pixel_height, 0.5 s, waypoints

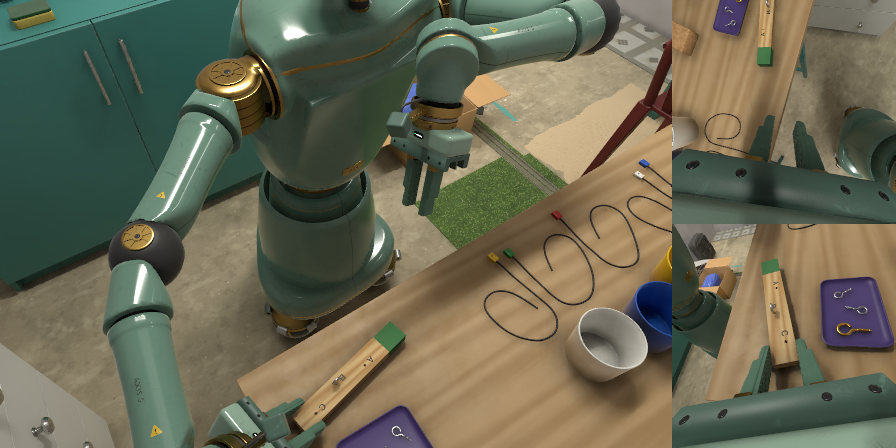R -42 677 183, 55 65 53, 70 1 -72, 31. L 122 557 461, -10 91 -41, -56 29 78, 26. Camera 699, 0 80 60, 100 0 0

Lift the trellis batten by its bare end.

R324381075488505501490 L419215152499500500500
